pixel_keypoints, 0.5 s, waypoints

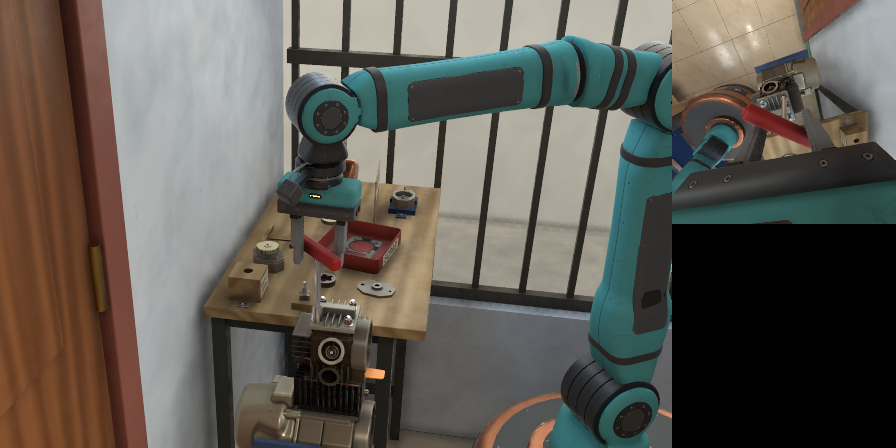R -26 48 1087, -3 91 42, -97 -13 21, 49. Base. Camera 712, 3 -91 -42

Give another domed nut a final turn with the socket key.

R483435502488546512476551491 B500500500
